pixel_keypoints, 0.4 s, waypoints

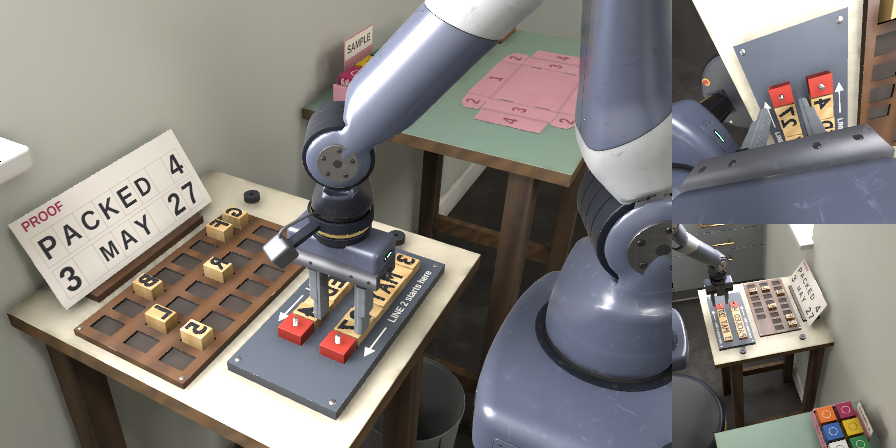R 6 105 800, 1 82 57, -87 -27 41, 43. Base. Camera 607, -1 -82 -57

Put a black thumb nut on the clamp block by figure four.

R546400650563520649522513628 B500500500
